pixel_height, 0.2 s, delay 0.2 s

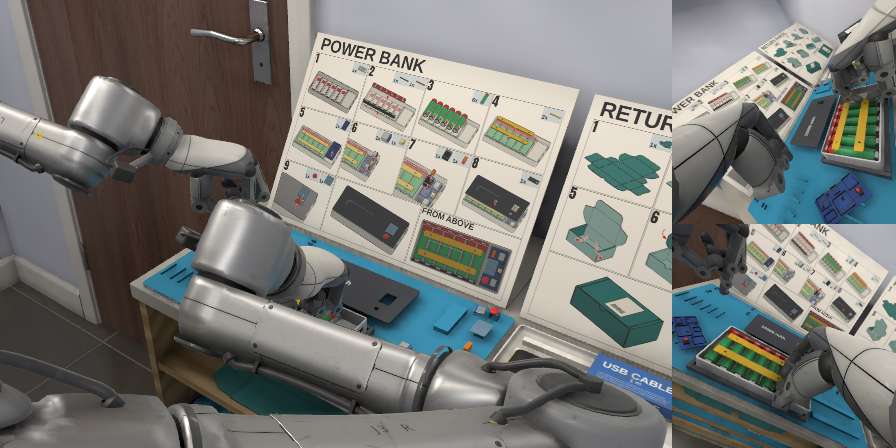R -41 565 671, -4 99 12, 63 -6 77, 0, tips 18 40 123, 19 61 125, 7 48 68, -11 46 60. L -125 522 831, 26 97 4, -95 26 -16, 0, tips 22 -47 87, 19 -51 134, 6 -47 80, -11 -43 72. Base. Camera 604, 0 53 85, 100 0 0

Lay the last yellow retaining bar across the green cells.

R303323036500500500500t501509497i502491495m500500500r500500501 L246223082t500500500i500498501m500500500r500500500 B500500500
